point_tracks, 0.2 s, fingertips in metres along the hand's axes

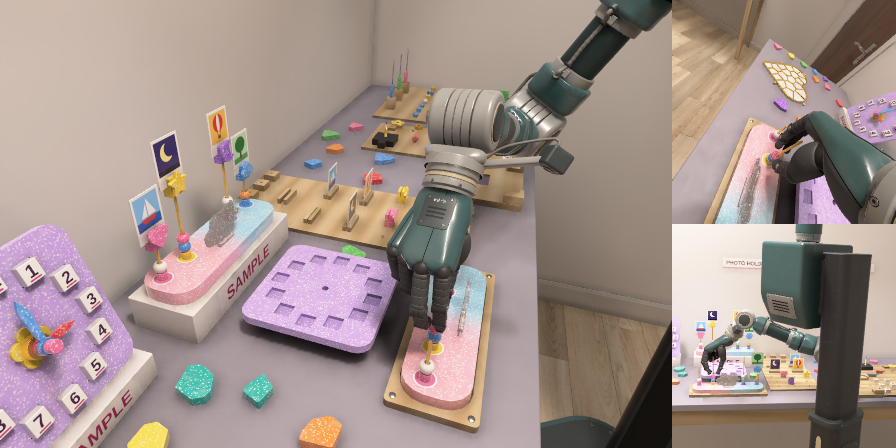R 117 101 523, 5 88 47, -51 43 -75, 15, tips 15 31 125, 23 61 126, 6 62 126, -10 43 56, -22 42 51. Base. Camera 1255, 1 -85 -52
0: (443.5, 218.5, 0.467)
1: (441.7, 302.1, 0.536)
2: (431.3, 319.4, 0.510)
3 thumb: (0.015, 0.031, 0.125)
4 index: (0.023, 0.061, 0.126)
5 middle: (0.006, 0.062, 0.126)
6 ring: (-0.010, 0.043, 0.056)
7 little: (-0.022, 0.042, 0.051)
base: (0.000, 0.000, 0.000)

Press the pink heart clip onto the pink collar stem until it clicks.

0: (447.9, 189.7, 0.450)
1: (447.3, 276.9, 0.524)
2: (432.8, 300.2, 0.488)
3 thumb: (0.015, 0.025, 0.125)
4 index: (0.023, 0.069, 0.126)
5 middle: (0.006, 0.068, 0.126)
6 ring: (-0.010, 0.041, 0.061)
7 little: (-0.021, 0.040, 0.055)
